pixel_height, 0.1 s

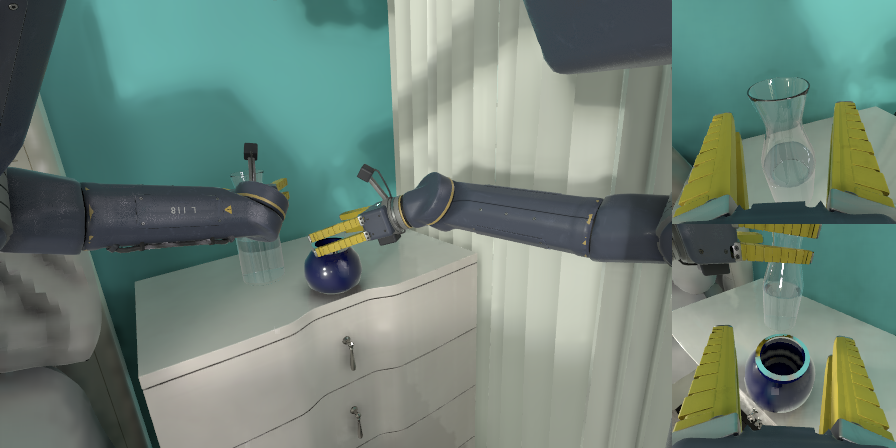R -40 241 723, -85 31 43, 45 0 89, 110. L -201 152 788, -26 5 96, 97 0 26, 110. Camera 359, -3 29 96, 99 10 0

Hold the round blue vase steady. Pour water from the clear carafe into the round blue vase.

R322237108500500500500 L250191202503500501500
